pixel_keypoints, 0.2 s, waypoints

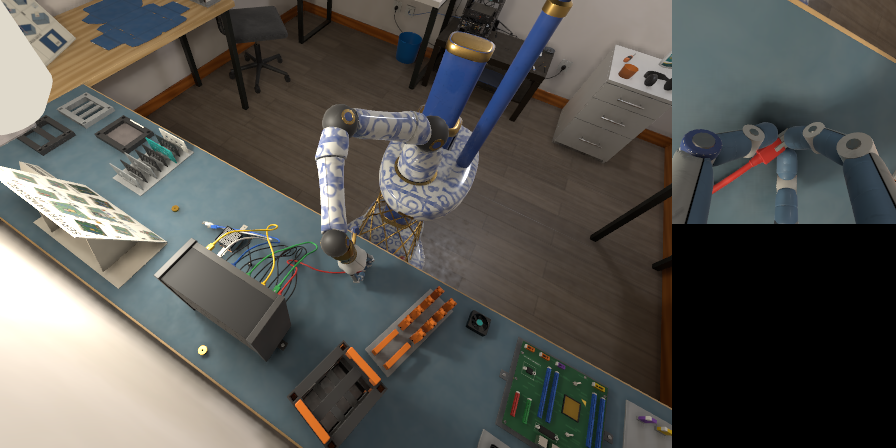R 85 146 1019, 35 38 86, 72 48 -51, 12, tips 0 -15 144, 8 5 142, -14 11 145. Base. Camera 953, 7 -52 -85

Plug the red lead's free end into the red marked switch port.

R513549500520559503529569498t500497501i500500500m498500501 B500500500
